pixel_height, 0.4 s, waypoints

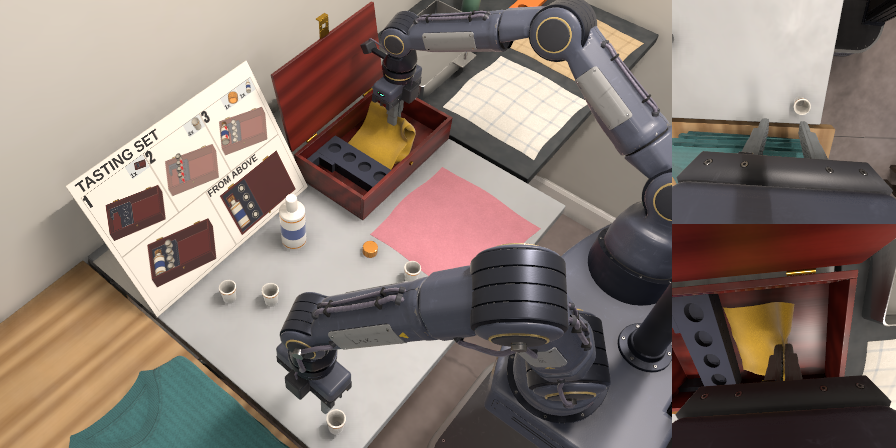R 135 1080 1116, 0 100 0, 65 0 76, 3. L -26 1041 454, 0 100 0, 74 0 -67, 43. Base. Camera 1149, 1 80 61, 100 -1 0

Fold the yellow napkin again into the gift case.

R401122029500500500533 L314394107500499500500 B500500500
